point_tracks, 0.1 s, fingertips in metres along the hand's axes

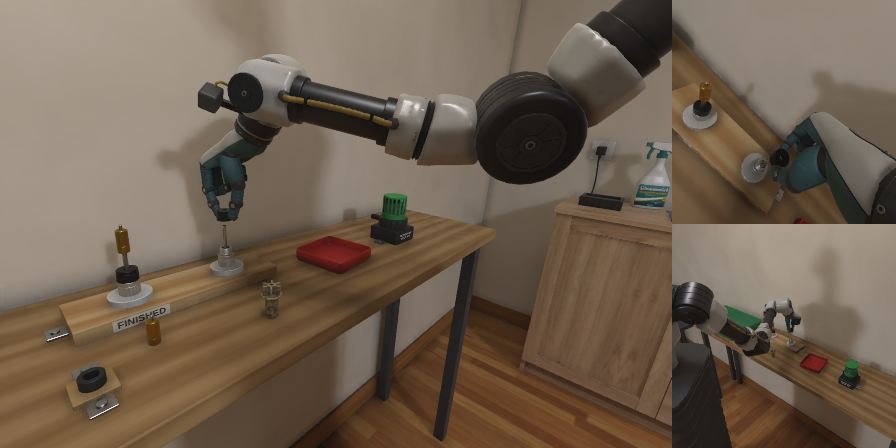R -186 -23 546, -4 96 28, -86 -18 48, 11, tips 16 29 124, 15 66 125, 6 45 63, -10 42 56, -22 42 51. Base. Camera 1068, 4 -96 -28
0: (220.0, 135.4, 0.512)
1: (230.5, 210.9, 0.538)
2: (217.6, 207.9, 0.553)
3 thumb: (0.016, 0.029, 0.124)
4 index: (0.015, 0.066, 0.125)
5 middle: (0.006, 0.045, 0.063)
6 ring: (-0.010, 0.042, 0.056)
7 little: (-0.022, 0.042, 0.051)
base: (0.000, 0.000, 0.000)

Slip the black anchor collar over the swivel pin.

0: (218.8, 136.5, 0.511)
1: (226.8, 211.6, 0.539)
2: (218.6, 209.6, 0.549)
3 thumb: (0.017, 0.038, 0.122)
4 index: (0.017, 0.057, 0.123)
5 middle: (0.006, 0.044, 0.063)
6 ring: (-0.010, 0.043, 0.056)
